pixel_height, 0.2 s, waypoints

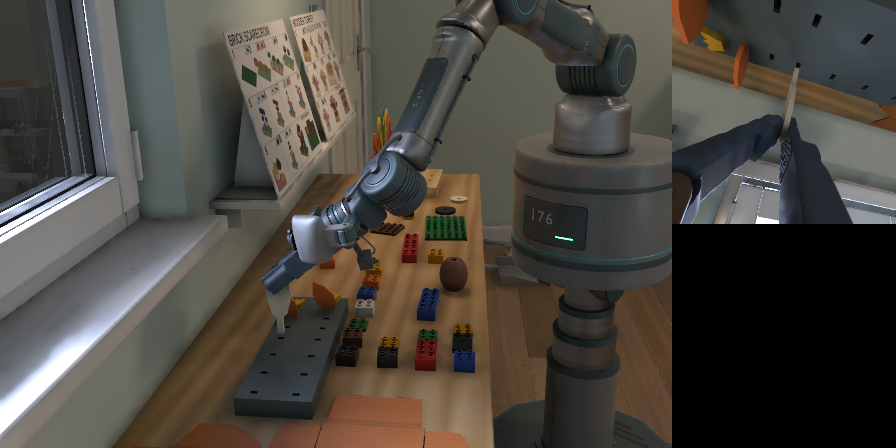R -115 442 1066, -76 64 12, -16 0 -99, 5. Base. Camera 569, -1 31 95, 100 4 0

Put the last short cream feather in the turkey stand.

R274256166497502498495 B500500500
